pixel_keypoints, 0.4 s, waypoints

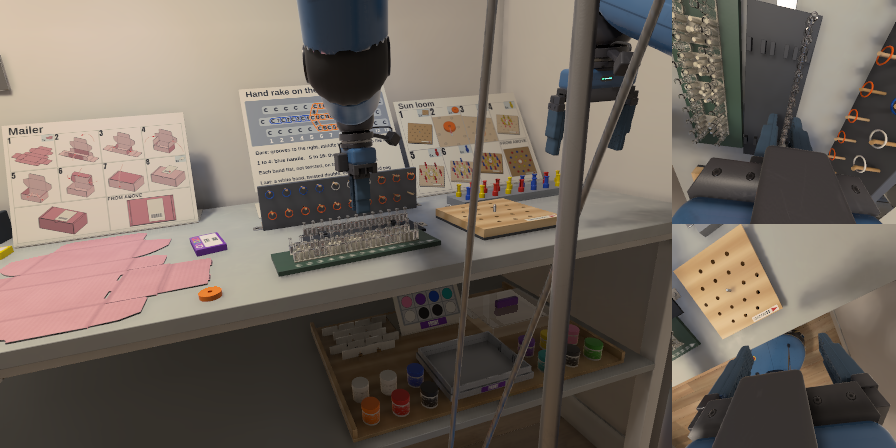R 425 -136 643, 9 91 42, 100 -7 -5, 94. L 53 -39 797, 8 96 28, -26 -25 93, 20. Base. Camera 250, -8 -96 -28

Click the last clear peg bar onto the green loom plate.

R759268499 L519395512520476513526481514 B500500500
